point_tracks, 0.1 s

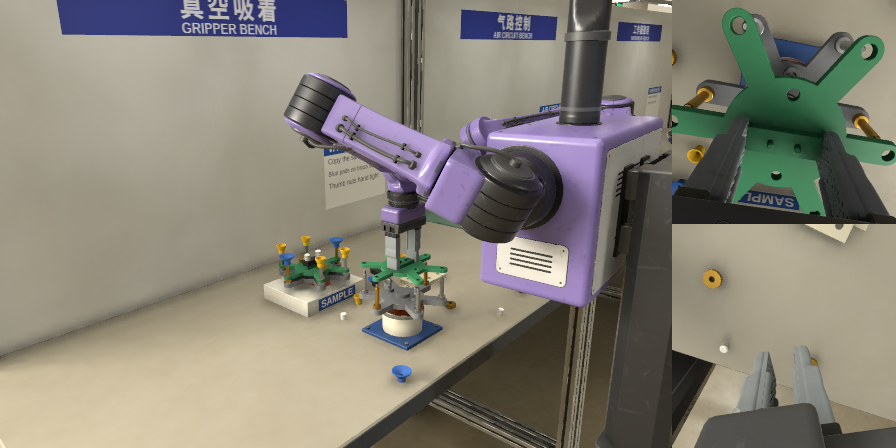R 348 -9 1355, 3 96 28, 21 -28 94, 18. L 145 77 1179, 3 96 29, -71 22 -67, 55. Base. Camera 585, -3 -96 -29
0: (477.3, 171.8, 1.321)
1: (475.3, 221.5, 1.337)
2: (474.9, 217.3, 1.372)
10: (402.5, 204.9, 1.145)
11: (391.0, 263.2, 1.154)
12: (412.8, 254.0, 1.204)
base: (0.000, 0.000, 0.000)

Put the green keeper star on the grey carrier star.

0: (477.2, 171.8, 1.321)
1: (475.2, 221.5, 1.337)
2: (474.8, 217.3, 1.372)
10: (402.1, 207.7, 1.147)
11: (392.1, 265.3, 1.159)
12: (410.9, 257.2, 1.203)
